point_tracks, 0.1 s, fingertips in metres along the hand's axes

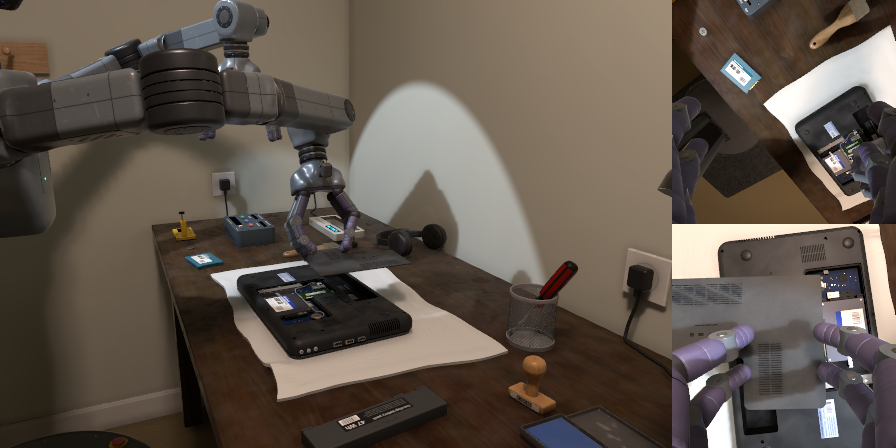R -20 45 1069, 15 98 -15, -94 10 -32, 54, tips 22 -36 175, 22 37 176, -22 44 177, -22 -44 177. L -233 -221 1267, 1 97 26, 98 5 -20, 151, tips 22 88 176, 22 -88 176, -22 -88 176, -22 88 176. Camera 1194, -1 -97 -25
0: (316.9, 188.7, 1.087)
1: (342.3, 243.0, 1.081)
2: (308.4, 246.9, 1.057)
3 thumb: (0.022, -0.036, 0.175)
4 index: (0.022, 0.037, 0.176)
5 middle: (-0.022, 0.044, 0.177)
6 ring: (-0.022, -0.044, 0.177)
10: (237.1, 82.1, 1.236)
11: (273.2, 133.3, 1.250)
12: (207.4, 132.5, 1.285)
13 thumb: (0.022, 0.088, 0.176)
14 index: (0.022, -0.088, 0.176)
15 middle: (-0.022, -0.088, 0.176)
16 ring: (-0.022, 0.088, 0.176)

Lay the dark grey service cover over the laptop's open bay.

0: (314.4, 189.7, 1.089)
1: (336.9, 244.9, 1.075)
2: (301.4, 247.3, 1.062)
3 thumb: (0.022, -0.037, 0.175)
5 middle: (-0.022, -0.004, 0.161)
6 ring: (-0.022, 0.004, 0.160)
10: (237.1, 82.0, 1.236)
11: (273.1, 133.2, 1.249)
12: (207.3, 132.4, 1.284)
